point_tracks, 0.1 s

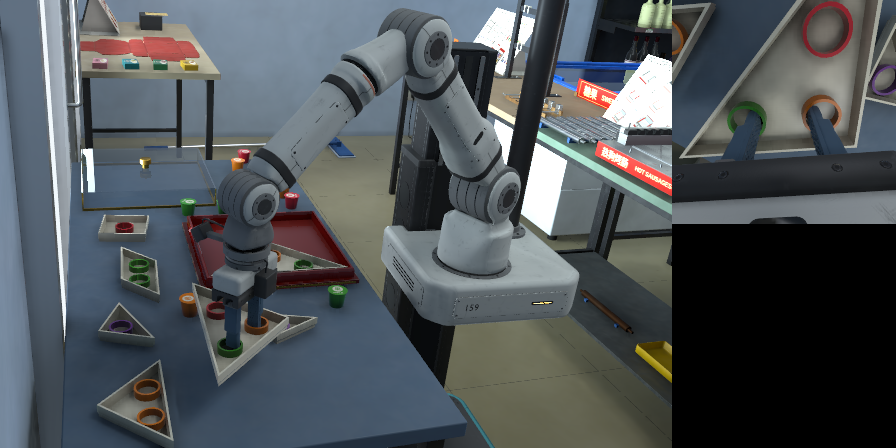R -143 166 1128, -8 91 41, 44 -33 83, 49. Base. Camera 1478, 9 -91 -40
0: (245.4, 261.1, 1.079)
1: (230.4, 340.0, 1.099)
2: (254.6, 319.9, 1.156)
base: (0.000, 0.000, 0.000)

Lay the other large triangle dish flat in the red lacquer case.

0: (243.1, 243.4, 1.124)
1: (230.5, 318.1, 1.148)
2: (250.7, 302.2, 1.198)
